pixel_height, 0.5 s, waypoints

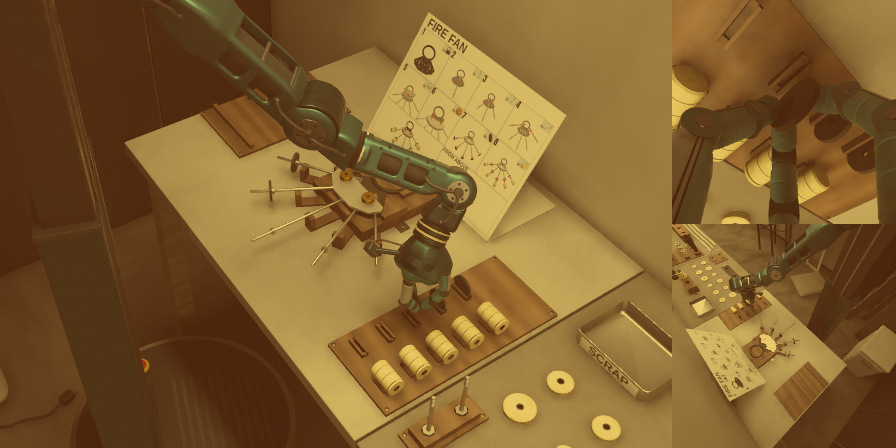R 166 1252 1036, 0 100 0, 65 -1 76, 15, tips 0 -11 153, 24 14 152, -7 4 152. Base. Camera 1324, 1 71 70, 100 -1 0

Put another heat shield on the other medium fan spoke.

R412298078496534490486t500511495i499500501m506496497 B499500500
